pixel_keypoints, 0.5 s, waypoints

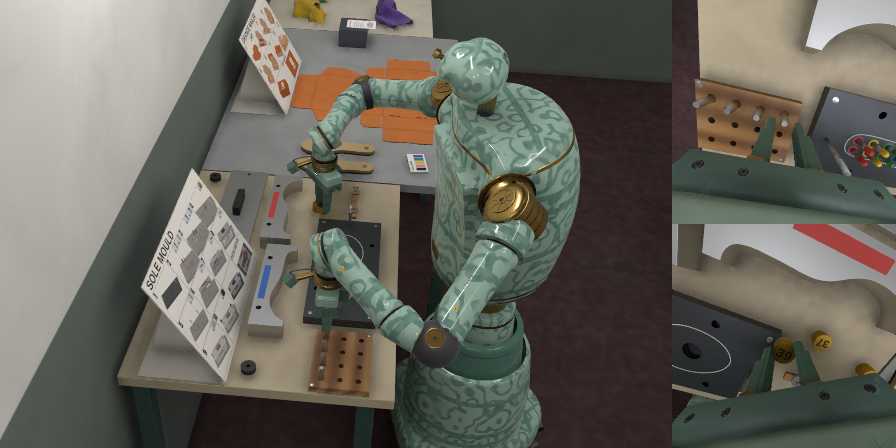R -35 -54 2024, -3 79 61, -50 -55 67, 28. L -20 217 1671, -4 79 61, 7 -60 79, 24. Base. Camera 1262, 4 -79 -61

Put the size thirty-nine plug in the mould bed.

R503449453503508459499502449 L492584500491633500489654500 B500500500
